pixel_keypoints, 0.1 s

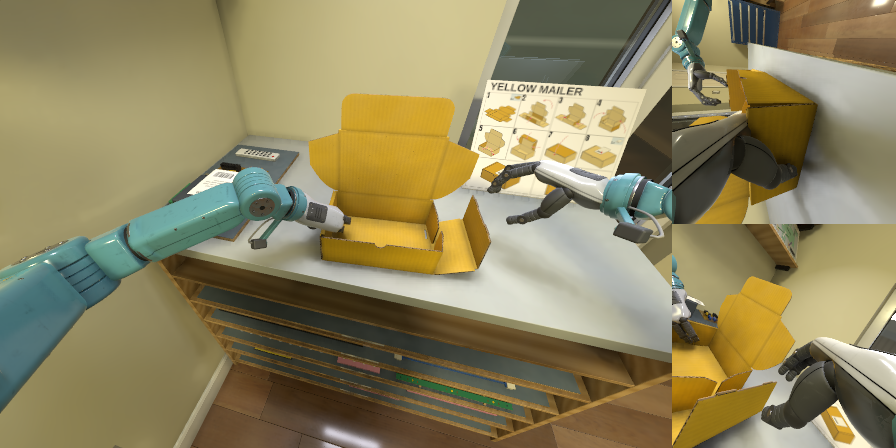R 323 -40 486, -41 38 83, -31 -91 27, 51, tips 14 14 125, 21 80 126, 4 80 126. L -14 0 604, 9 9 99, -98 -17 11, 5, tips 15 -39 124, 21 -58 125, 4 -59 125. Base. Head 14 43. Camera 1316, 0 -73 -68

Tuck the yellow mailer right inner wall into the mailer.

R739438554672508540658455546t500500500i500500500m500500500 L486502528489505522496508523t508478491i500510497m500501500 B500500500
